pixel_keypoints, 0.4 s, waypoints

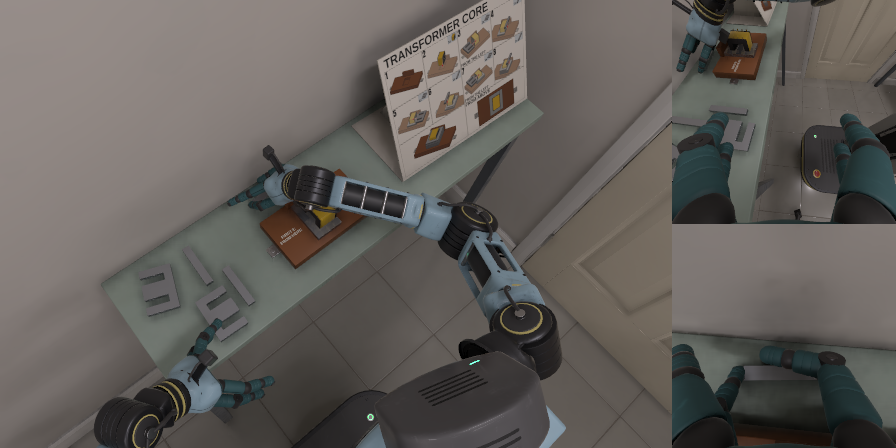R -152 -89 1196, -51 -9 85, 70 -62 35, 63, tips 19 -92 115, 19 -13 111, -19 54 133, -19 -53 133. L -168 229 917, 50 -19 84, 70 66 -26, 112, tips 19 66 131, 19 -66 131, -19 -66 131, -19 66 131. Base. Camera 1075, 7 -43 -90

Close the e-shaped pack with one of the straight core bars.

R462418462420446457444402464t500500500i500500500m500483502r500517502 L348748500t500500500i500500500m500500500r500501500 B500500500
